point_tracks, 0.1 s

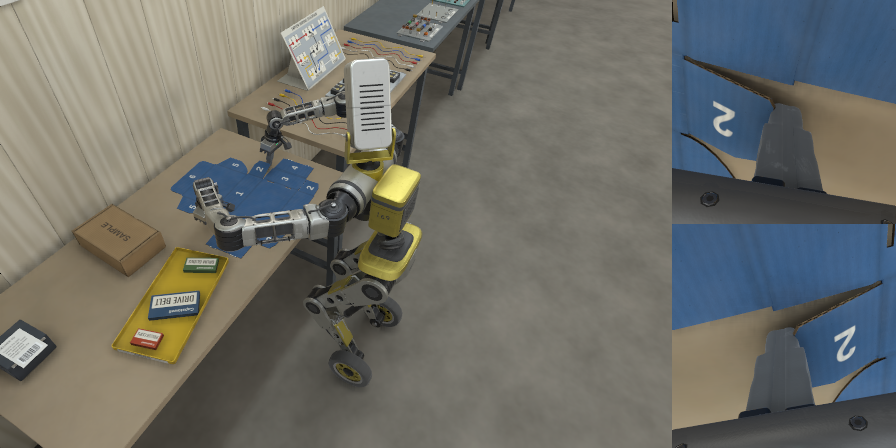R -289 -266 1876, -22 72 66, -40 55 -73, 0. L -461 -4 1614, -11 56 82, -44 72 -54, 0. Base. Camera 1199, 3 -70 -72
0: (271.5, 137.8, 1.796)
1: (269.4, 160.3, 1.883)
2: (267.0, 162.4, 1.869)
10: (206.8, 202.7, 1.516)
11: (209.4, 223.9, 1.609)
12: (212.6, 220.1, 1.620)
base: (0.000, 0.000, 0.000)

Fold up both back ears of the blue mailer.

0: (271.0, 135.2, 1.776)
1: (267.0, 158.6, 1.858)
2: (264.6, 160.5, 1.842)
10: (208.2, 197.5, 1.506)
11: (211.2, 217.1, 1.605)
12: (214.4, 213.1, 1.614)
